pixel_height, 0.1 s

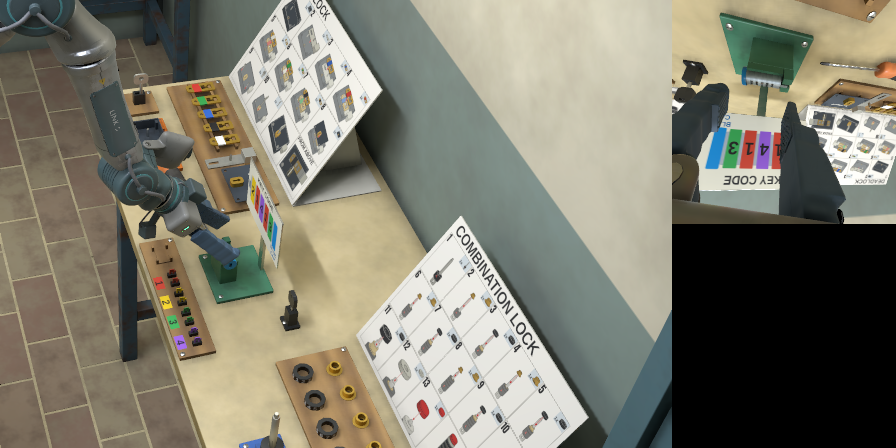R -36 1401 1415, 60 72 36, -36 -16 92, 65. Camera 1515, 8 69 71, 99 -12 0

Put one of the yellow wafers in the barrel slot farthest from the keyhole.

R209229117501501486460
